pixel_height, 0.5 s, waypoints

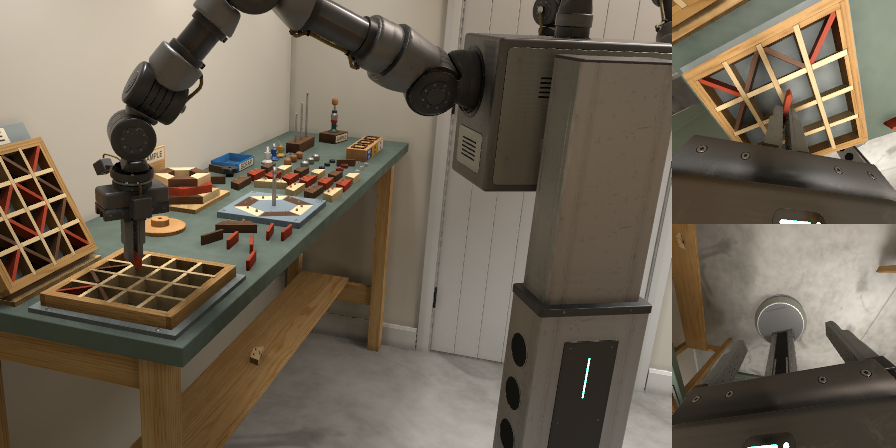R 498 202 1654, 0 100 0, 98 0 18, 110. L -330 427 1126, -4 100 7, 80 0 60, 6. Base. Camera 505, 1 30 95, 100 -5 0

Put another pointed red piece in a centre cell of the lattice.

R541101303 L120265060500517501494 B500500501
